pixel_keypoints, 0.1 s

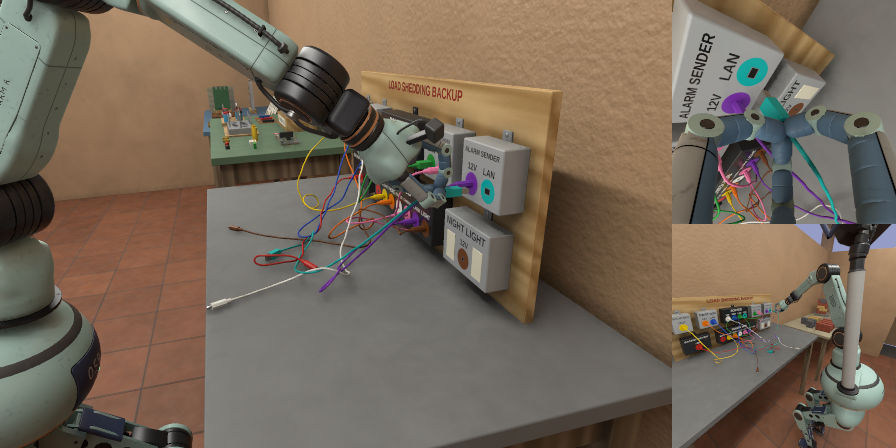R 157 -47 690, 74 50 44, -59 80 8, 1, tips 0 -7 130, 9 3 133, -9 3 133. Base. Camera 424, -4 -93 -35

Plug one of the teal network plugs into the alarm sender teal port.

R560389508618449506611463506t500504497i489495492m511495492 B500500500
